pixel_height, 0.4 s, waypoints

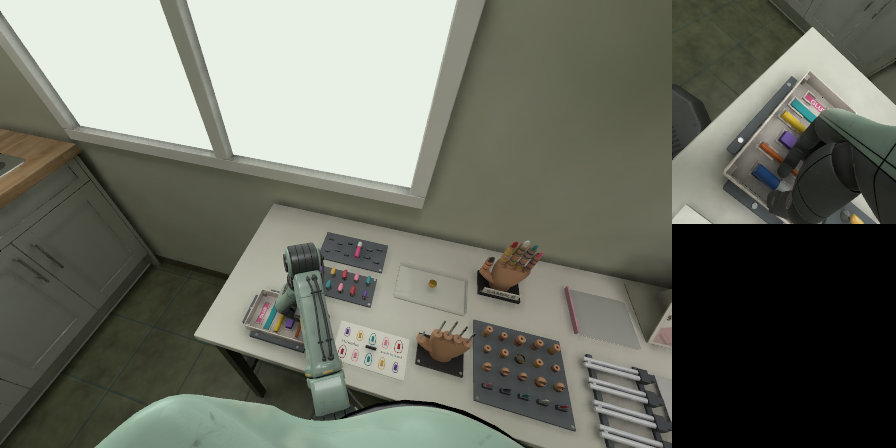R -74 815 363, 47 87 -11, -85 48 19, 9, tips 20 36 148, 21 76 150, 8 52 83, -13 49 74. Base. Head 41 49. Camera 847, 0 75 66, 100 0 0

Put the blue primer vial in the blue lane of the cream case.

R308320032520500494505t500496501i499504501m500500500r500500500 B500500500 E499500
